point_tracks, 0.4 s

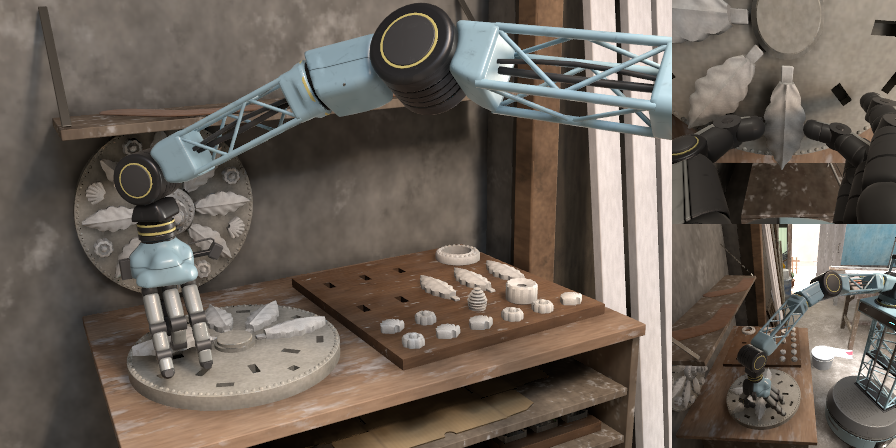R -269 193 1185, 8 97 24, 41 18 -89, 41, tips 0 -33 158, 30 95 176, 0 32 160, -30 103 174. Base. Camera 541, -5 -96 -27
0: (162.0, 270.6, 1.156)
1: (168.6, 333.8, 1.212)
2: (176.2, 346.1, 1.157)
3: (0.000, -0.033, 0.158)
4: (0.030, 0.095, 0.176)
5: (0.000, 0.032, 0.160)
6: (-0.030, 0.103, 0.174)
base: (0.000, 0.000, 0.000)

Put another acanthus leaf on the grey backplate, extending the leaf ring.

0: (162.8, 270.8, 1.159)
1: (170.8, 335.2, 1.208)
2: (176.6, 344.4, 1.167)
3: (0.000, -0.027, 0.155)
5: (0.000, 0.024, 0.157)
6: (-0.030, 0.108, 0.171)
